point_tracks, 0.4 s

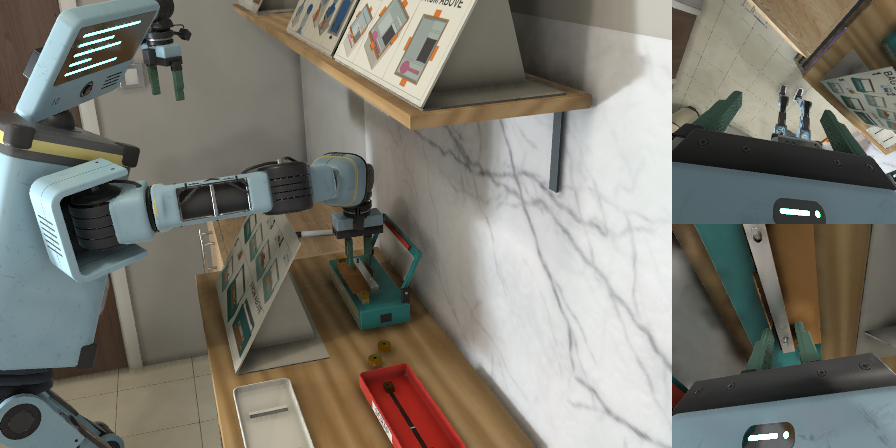R 54 88 1678, 5 92 38, -97 14 -21, 30. L -425 -331 1781, 5 92 38, 67 25 -70, 110. Base. Camera 799, -5 -92 -38
0: (356.0, 213.0, 1.633)
1: (368.1, 258.4, 1.684)
2: (347.7, 261.5, 1.673)
10: (159.6, 43.1, 1.736)
11: (179.8, 94.8, 1.736)
12: (154.1, 88.7, 1.827)
base: (0.000, 0.000, 0.000)

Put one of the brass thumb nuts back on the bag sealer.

0: (356.1, 201.0, 1.600)
1: (369.6, 247.4, 1.652)
2: (346.4, 251.0, 1.639)
10: (159.6, 43.1, 1.736)
11: (179.8, 94.8, 1.735)
12: (154.1, 88.7, 1.827)
